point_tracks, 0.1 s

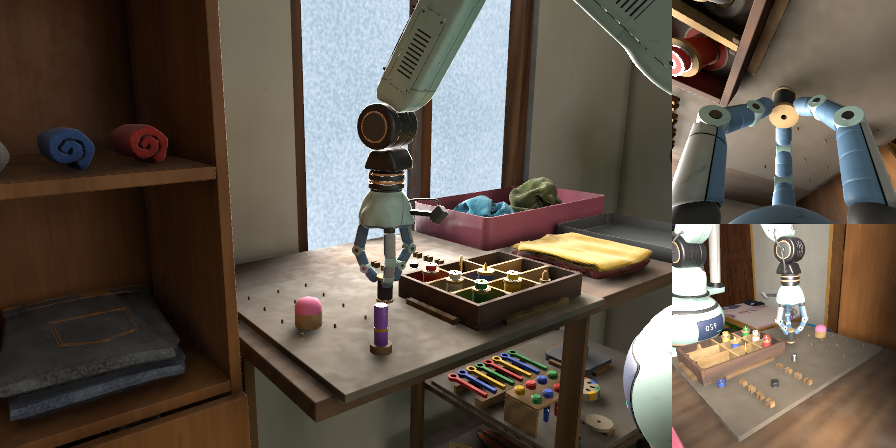R 83 88 918, 1 97 23, -84 13 -53, 23, tips 0 -20 146, 17 10 146, -17 9 146. Base. Camera 366, -2 -97 -23
0: (385.1, 205.6, 0.890)
1: (393.9, 272.3, 0.929)
2: (373.9, 277.0, 0.907)
3: (0.000, -0.020, 0.146)
4: (0.017, 0.010, 0.146)
5: (-0.017, 0.009, 0.146)
base: (0.000, 0.000, 0.000)

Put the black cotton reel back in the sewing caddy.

0: (395.8, 182.9, 0.893)
1: (400.7, 251.2, 0.928)
2: (387.9, 253.8, 0.914)
3: (0.000, -0.011, 0.142)
4: (0.004, 0.002, 0.140)
5: (-0.004, 0.003, 0.140)
